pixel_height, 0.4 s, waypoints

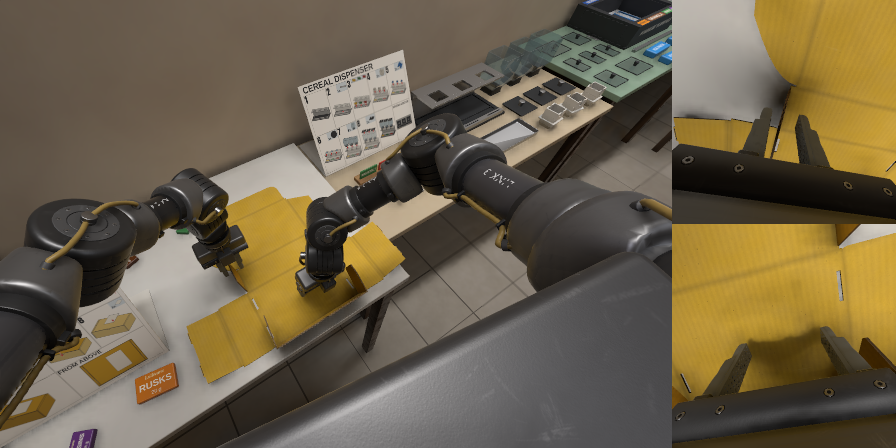R -47 768 360, -11 98 17, 84 0 55, 84. L -266 736 388, 3 100 -4, 84 0 55, 30. Base. Camera 801, 0 81 58, 100 0 0

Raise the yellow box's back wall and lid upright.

R317286010499500500500 L231267065 B500500500
